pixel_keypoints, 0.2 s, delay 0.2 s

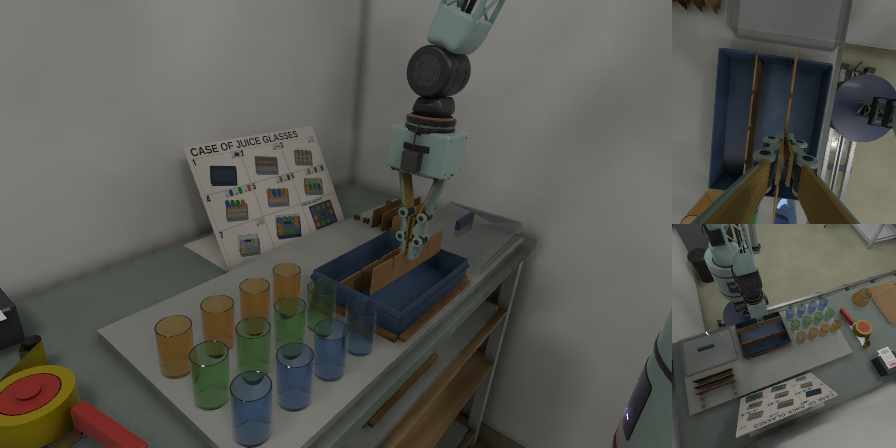R 151 48 882, -8 92 38, 77 30 -57, 2. Camera 1363, 5 -91 -40

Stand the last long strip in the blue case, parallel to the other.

R579457498568538500575542504
